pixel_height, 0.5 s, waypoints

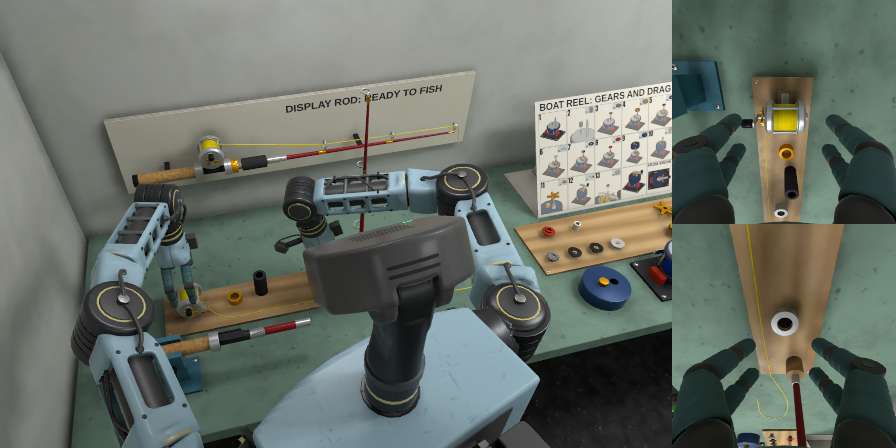R -9 917 806, 25 97 7, -25 0 97, 58, tips 19 -37 131, 19 37 131, -19 37 131, -19 -37 131. L -318 880 732, 0 100 0, -25 0 97, 87, tips 19 52 131, 19 -52 131, -19 -52 131, -19 52 131. Base. Camera 995, 0 70 72, 100 0 0

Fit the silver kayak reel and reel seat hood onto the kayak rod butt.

R329276037500500500494t500503500i500497499m500497499r500503499 L186289080500500500462t500488501i500515500m500515500r500485500 B500500500
